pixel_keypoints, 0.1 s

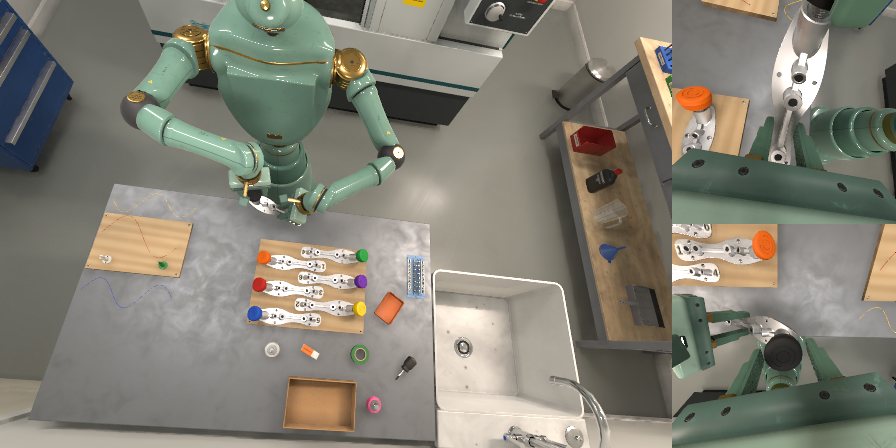R -257 -95 988, -14 33 93, -98 11 -19, 59. L -187 -41 1097, -69 16 71, 15 -92 36, 27. Base. Camera 1151, 14 -34 -93

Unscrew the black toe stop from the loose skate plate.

R413426501429459495405447507 L467470500446477495445485504
